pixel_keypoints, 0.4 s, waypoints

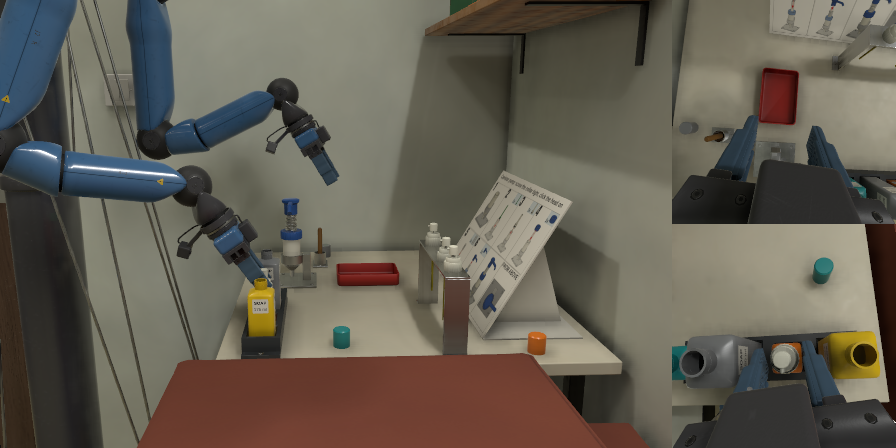R -141 109 1168, 55 80 26, 15 22 -96, 40. L -12 -113 1458, 51 85 16, -6 22 -97, 56. Base. Camera 466, -1 -98 -22

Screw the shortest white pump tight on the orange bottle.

R393506500425576503426592498 L469363500 B500500500
